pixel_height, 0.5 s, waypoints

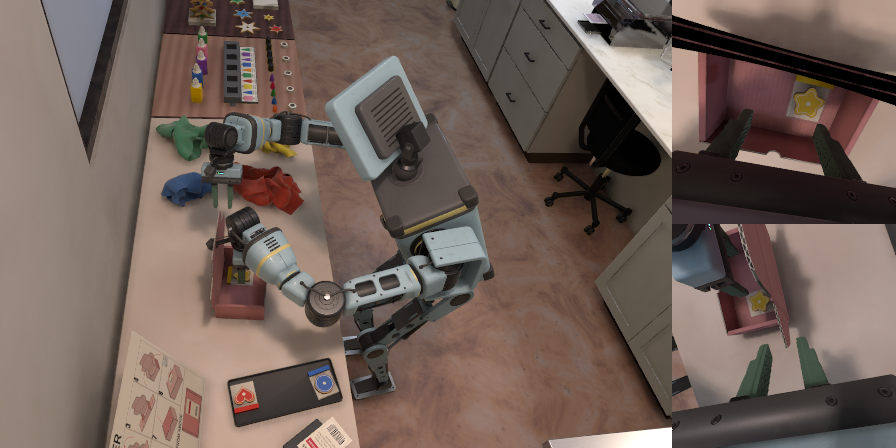R -180 1170 1060, 5 92 -38, -100 5 -1, 30. L -104 1276 905, 0 100 0, -4 0 100, 71. Base. Camera 1382, 10 75 65, 99 -13 0

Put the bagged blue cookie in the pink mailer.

R222203212500500500500 L242322109500538499504 B500500500
